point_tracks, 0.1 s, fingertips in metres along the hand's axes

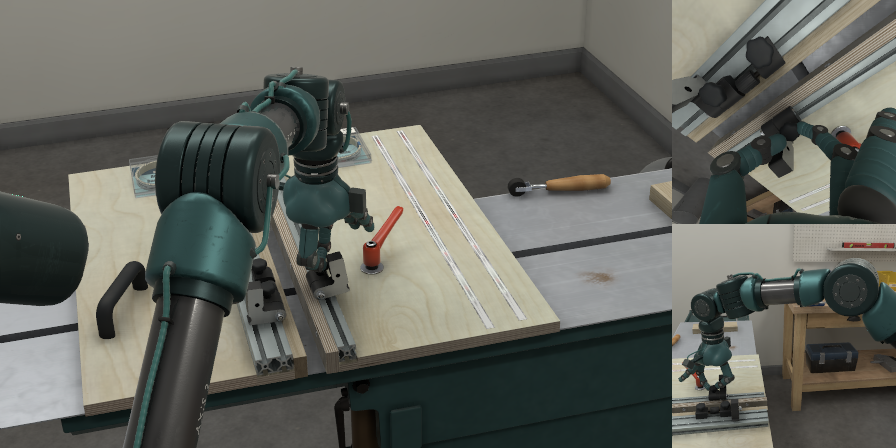R -20 57 1596, 4 86 51, 37 -49 79, 51, tips 0 -7 134, 35 103 129, 12 22 146, -12 104 128, -35 103 128. Camera 944, -4 -86 -51
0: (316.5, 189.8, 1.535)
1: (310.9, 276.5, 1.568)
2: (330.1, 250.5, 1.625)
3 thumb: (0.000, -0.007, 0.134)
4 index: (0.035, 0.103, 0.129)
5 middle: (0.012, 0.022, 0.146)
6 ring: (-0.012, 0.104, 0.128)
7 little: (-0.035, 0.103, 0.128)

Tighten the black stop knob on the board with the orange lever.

0: (316.5, 194.5, 1.540)
1: (310.3, 277.3, 1.581)
2: (330.8, 258.1, 1.622)
3 thumb: (0.000, 0.009, 0.122)
4 index: (0.035, 0.105, 0.126)
5 middle: (0.012, -0.012, 0.130)
6 ring: (-0.012, 0.103, 0.128)
